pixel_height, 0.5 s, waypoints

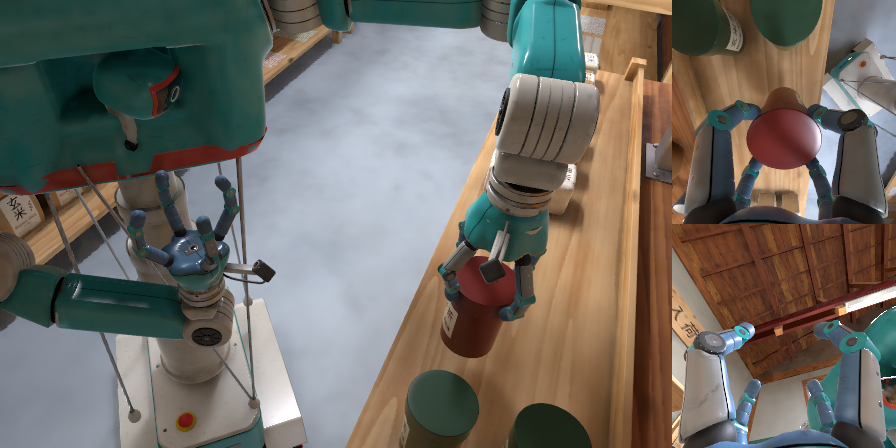R -165 376 438, 0 -100 1, -63 1 77, 86, tips 0 -49 123, 50 0 123, 0 50 123, -49 0 123. L 182 435 375, -1 100 0, -94 -1 -34, 69, tips 0 42 123, 42 0 123, 0 -40 122, -41 0 123. Camera 599, 2 68 73, 100 -3 0

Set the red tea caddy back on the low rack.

R181201223500500500501t500499500i500500500m500500500r499500500 L506320104500500499486t500473492i462496485m500538484r538496485
